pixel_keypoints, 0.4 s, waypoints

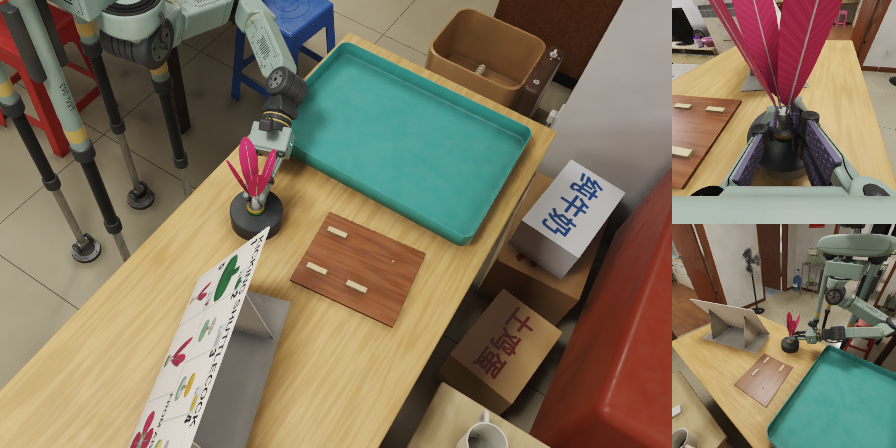R -164 -62 1259, -24 95 -22, -97 -21 13, 16. Base. Camera 1115, 8 -54 -84

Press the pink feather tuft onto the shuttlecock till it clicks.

R435376502434459501406451504 B500500500
